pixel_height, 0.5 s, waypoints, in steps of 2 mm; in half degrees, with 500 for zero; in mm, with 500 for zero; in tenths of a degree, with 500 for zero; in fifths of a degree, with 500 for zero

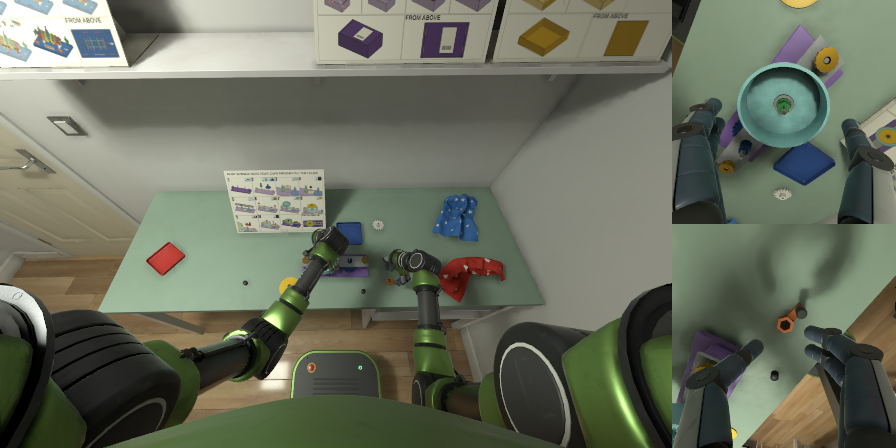R 226 909 347, 0 100 0, 60 0 -80, 45, tips 0 -32 146, 12 30 147, -12 31 147. L -49 882 415, 0 100 0, -58 0 82, 126, tips 0 75 145, 12 -74 146, -12 -74 147. Base. Head 0 57. Camera 1796, 0 84 54, 100 0 0

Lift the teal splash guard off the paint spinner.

R392273443500500500499t500500500i500500500m500500500 L324258439500500499500t500500500i500500500m500501500
